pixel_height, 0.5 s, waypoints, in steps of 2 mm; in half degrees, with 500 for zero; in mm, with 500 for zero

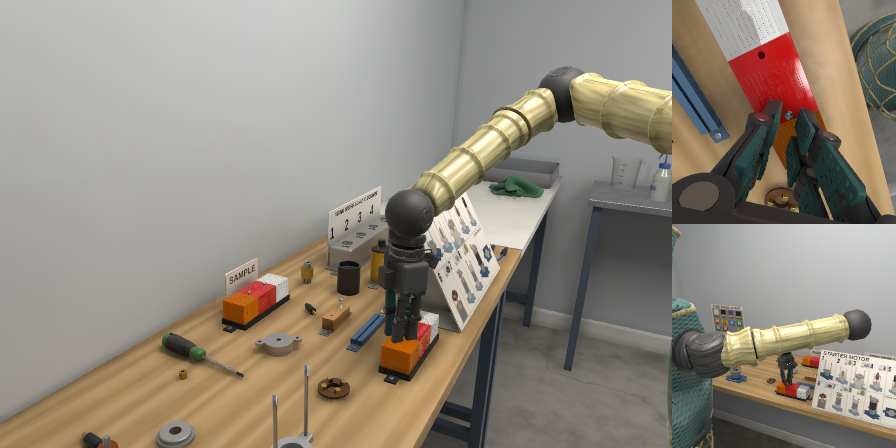R 138 499 910, 0 100 0, 38 0 -93, 17. Camera 1435, 1 31 95, 100 -3 0

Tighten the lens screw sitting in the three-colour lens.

R400328467500502500490
